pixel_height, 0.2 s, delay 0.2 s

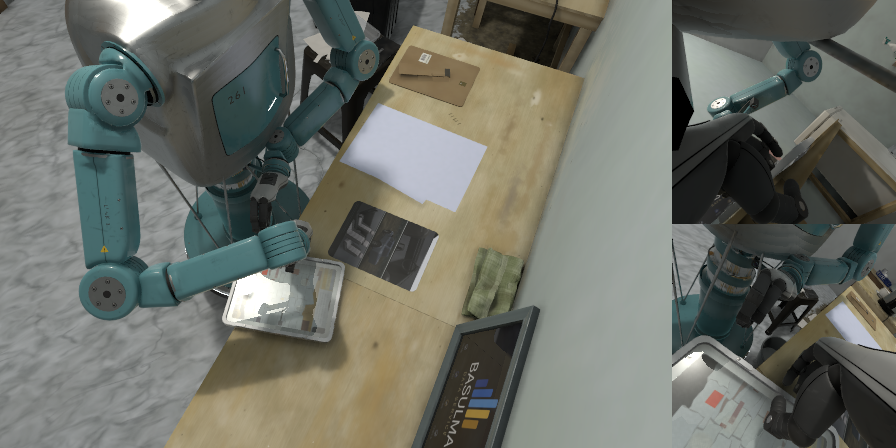R -89 932 430, -5 99 -16, 26 16 95, 9, tips 18 30 107, 18 64 108, 6 43 73. L -173 946 497, -9 61 -79, 7 79 61, 21, tips 17 -22 107, 17 -72 107, 6 -43 75. Camera 942, 0 88 48, 100 1 0

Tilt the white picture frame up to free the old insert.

R300258010499493500501t500500500i500500500m500500501 L259232000500500500501t499499500i500500501m500500500
